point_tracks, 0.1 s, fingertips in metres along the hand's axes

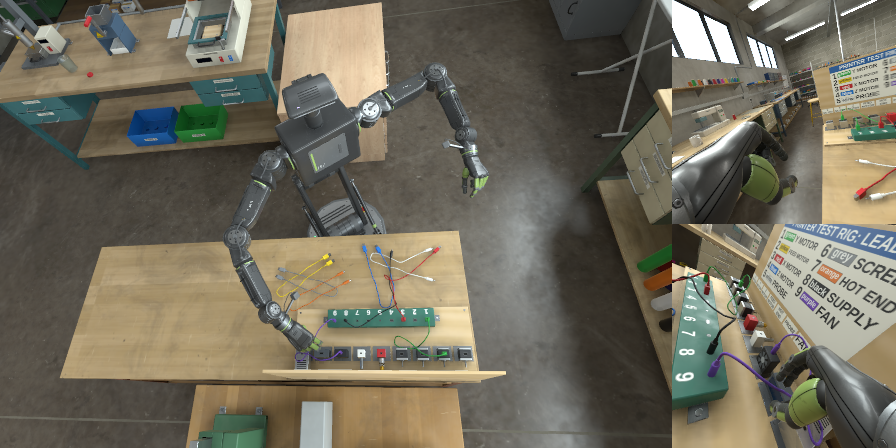R -81 444 1373, 39 48 78, 66 44 -60, 27, tips 15 26 125, 24 68 125, 6 68 125, -10 40 66, -22 39 59. L 514 -121 1396, -6 88 46, -35 -45 82, 13, tips 15 -27 124, 15 -66 125, 7 -43 74, -10 -40 66, -22 -39 59. Base. Camera 1492, -15 -43 -89
0: (299.1, 331.6, 1.279)
1: (310.0, 335.5, 1.387)
2: (317.8, 343.4, 1.358)
3 thumb: (0.015, 0.026, 0.125)
4 index: (0.024, 0.068, 0.125)
5 middle: (0.006, 0.068, 0.125)
6 ring: (-0.010, 0.040, 0.066)
7 little: (-0.022, 0.039, 0.059)
10: (475.1, 161.9, 1.340)
11: (464.8, 190.1, 1.409)
12: (470.3, 193.3, 1.382)
13 thumb: (0.015, -0.027, 0.124)
14 index: (0.015, -0.066, 0.125)
15 middle: (0.007, -0.043, 0.074)
16 ring: (-0.010, -0.040, 0.066)
17 little: (-0.022, -0.039, 0.059)
base: (0.000, 0.000, 0.000)

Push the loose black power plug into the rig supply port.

0: (299.5, 331.7, 1.282)
1: (310.3, 335.6, 1.390)
2: (318.1, 343.5, 1.361)
3 thumb: (0.015, 0.025, 0.124)
4 index: (0.023, 0.068, 0.125)
7 little: (-0.020, 0.039, 0.059)
10: (475.1, 162.0, 1.340)
11: (464.8, 190.2, 1.409)
12: (470.3, 193.4, 1.382)
14 index: (0.015, -0.067, 0.125)
15 middle: (0.006, -0.043, 0.074)
16 ring: (-0.010, -0.041, 0.066)
17 little: (-0.021, -0.039, 0.059)
